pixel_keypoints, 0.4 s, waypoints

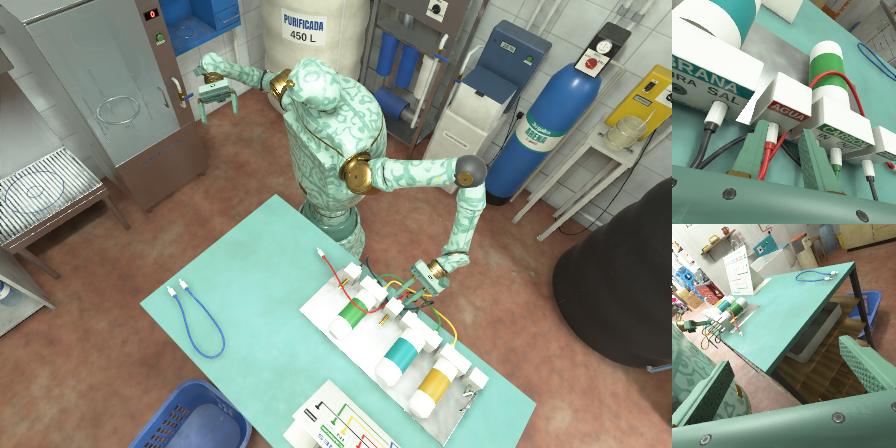R -416 -388 1328, 21 96 -20, -97 23 10, 110. L 218 233 1196, -74 65 17, -66 -75 -1, 33. Base. Camera 1186, 9 -52 -85

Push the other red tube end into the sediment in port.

R379293500 L601570425561573449566598442 B500500500
